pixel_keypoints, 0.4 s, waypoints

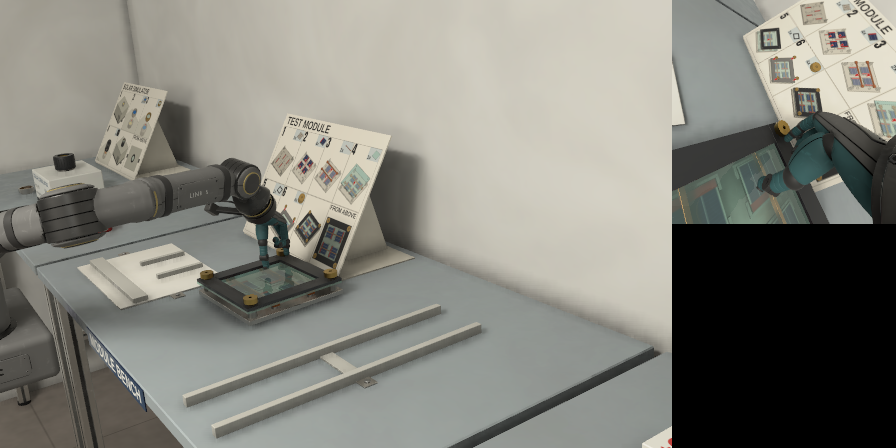R -119 64 1528, 8 95 30, 46 -31 83, 39, tips 13 4 105, 10 76 105, 5 36 62. Base. Camera 565, -8 -95 -30

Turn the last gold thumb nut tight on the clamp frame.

R423458512422551514437538510t500500500i504493501m500500500 B500500500
